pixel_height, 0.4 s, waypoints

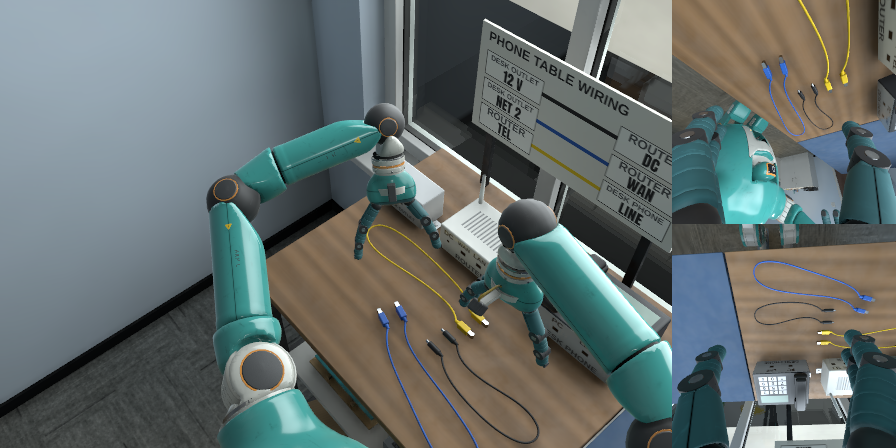R 201 896 553, 0 100 0, -62 0 78, 126, tips 0 -75 146, 12 74 147, -12 74 147. L 50 986 793, 7 87 -48, 100 -5 4, 126, tips 0 75 145, 12 -74 147, -12 -74 147. Base. Camera 1175, -5 76 65, 100 7 0

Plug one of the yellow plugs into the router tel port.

R503324280500500500500 L453275134518467543500 B500500500
